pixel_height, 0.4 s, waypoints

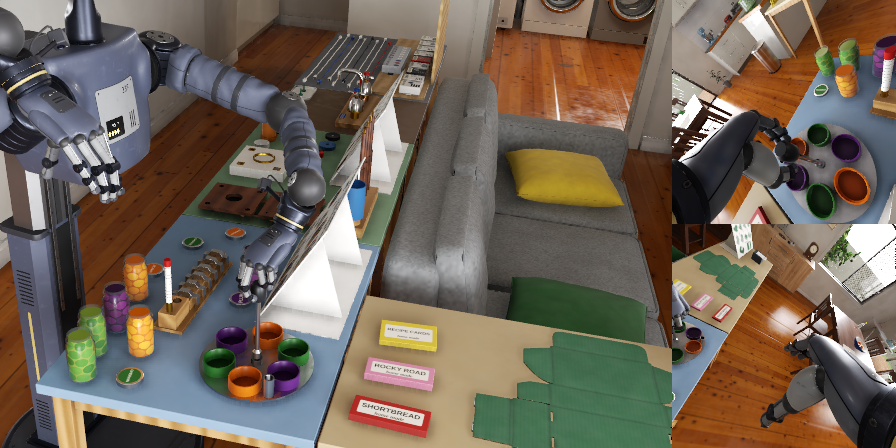R -330 496 1005, 0 100 0, 93 0 -36, 96, tips 15 -12 123, 21 106 124, 4 106 125, -13 107 122, -28 104 102. L -93 847 1282, 1 100 1, 69 -1 72, 33, tips 15 -22 124, 24 -70 126, 6 -70 126, -10 -43 56, -22 -42 51. Base. Camera 1034, 3 48 88, 100 -7 0

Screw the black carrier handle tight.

R079179538 L258288188499427501503t500501500i500497500m500497500r500502503l500501503 B500500500
